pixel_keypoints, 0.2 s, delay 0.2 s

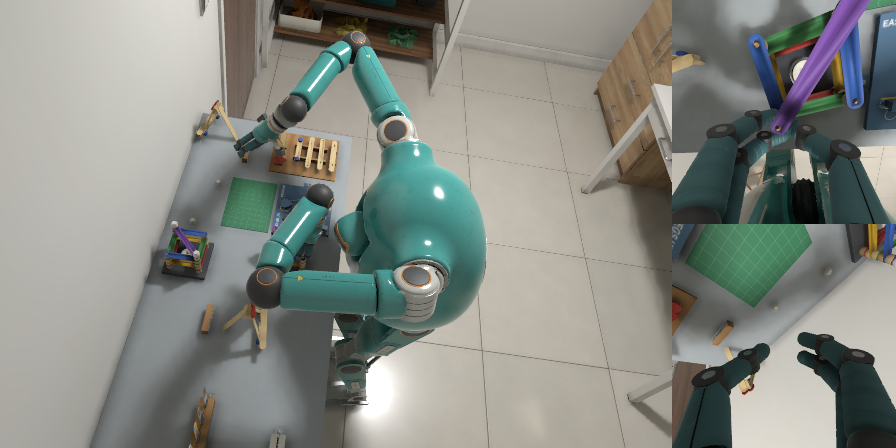R -266 -223 1600, -65 36 66, -58 33 -75, 30, tips 0 -24 145, 12 23 146, -12 22 146. L -88 82 1544, -20 64 74, 25 -70 67, 0, tips 0 9 143, 12 -12 146, -12 -2 144. Base. Camera 1421, 14 -57 -81

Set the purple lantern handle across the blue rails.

R433358500417383502403390498t500500500i500501500m500500500 L475503502t500481490i500527483m500500500 B500500500
